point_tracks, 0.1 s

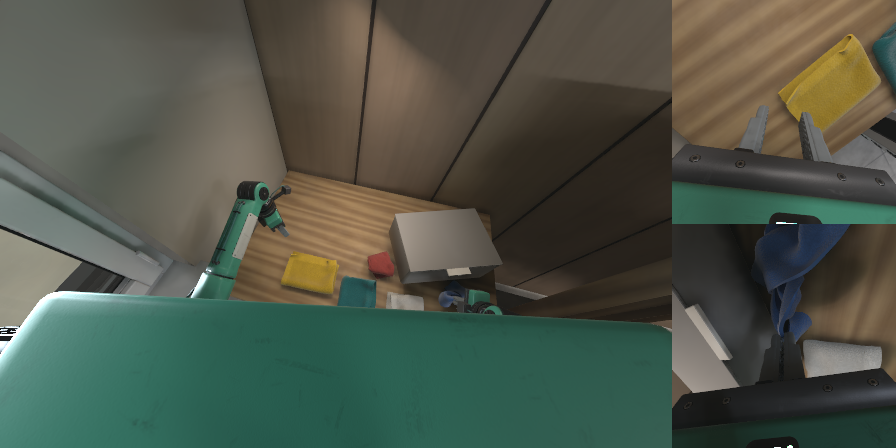R 407 257 749, 0 7 100, -13 99 -7, 2. L -196 21 841, 26 55 80, 47 65 -60, 36. Base. Head 3 58. Camera 1703, 0 -53 -85
0: (480.1, 311.5, 0.629)
1: (457.2, 296.6, 0.750)
2: (456.6, 303.4, 0.748)
10: (267.0, 209.5, 0.746)
11: (285.3, 233.6, 0.825)
12: (280.5, 223.7, 0.858)
base: (0.000, 0.000, 0.000)
head: (0.052, 1.012)

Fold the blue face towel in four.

0: (490.4, 301.3, 0.602)
1: (462.0, 292.9, 0.721)
2: (461.8, 299.4, 0.717)
10: (267.0, 209.4, 0.746)
11: (285.4, 233.6, 0.825)
12: (280.5, 223.6, 0.858)
head: (0.050, 1.011)
